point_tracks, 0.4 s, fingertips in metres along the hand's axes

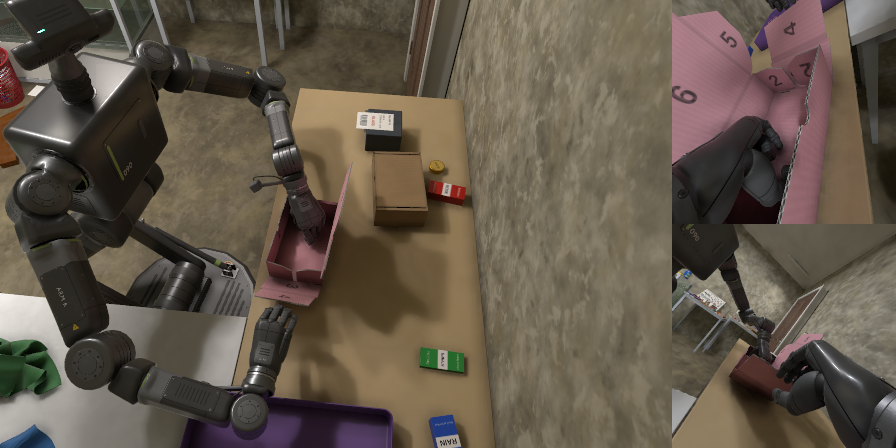R -135 212 1021, 14 -23 96, 13 -96 -25, 15, tips 15 32 124, 21 62 126, 4 62 125, -13 63 122, -28 65 109. L -88 32 1277, -1 59 81, -48 -71 51, 15, tips 17 -26 106, 17 -68 107, 6 -44 74, -10 -40 66, -21 -39 60. Base. Camera 1053, 1 -59 -81
0: (257.9, 344.9, 0.905)
1: (273.3, 326.0, 1.025)
2: (274.9, 311.5, 1.016)
3 thumb: (0.015, 0.032, 0.124)
4 index: (0.021, 0.062, 0.126)
5 middle: (0.004, 0.062, 0.125)
6 ring: (-0.013, 0.063, 0.122)
7 little: (-0.028, 0.065, 0.109)
10: (301.3, 207.8, 1.180)
11: (300.6, 230.0, 1.286)
12: (306.2, 239.1, 1.268)
13 thumb: (0.017, -0.026, 0.106)
14 index: (0.017, -0.068, 0.107)
15 middle: (0.006, -0.044, 0.074)
16 ring: (-0.010, -0.040, 0.066)
17 little: (-0.021, -0.039, 0.060)
base: (0.000, 0.000, 0.000)

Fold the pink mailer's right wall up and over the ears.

0: (261.8, 339.8, 0.930)
1: (276.3, 322.0, 1.050)
2: (277.9, 307.8, 1.041)
3 thumb: (0.015, 0.031, 0.124)
5 middle: (0.004, 0.061, 0.125)
6 ring: (-0.013, 0.062, 0.122)
7 little: (-0.027, 0.065, 0.109)
10: (301.6, 210.4, 1.187)
11: (299.9, 230.7, 1.296)
12: (306.5, 241.5, 1.275)
14 index: (0.014, -0.081, 0.113)
16 ring: (-0.010, -0.041, 0.066)
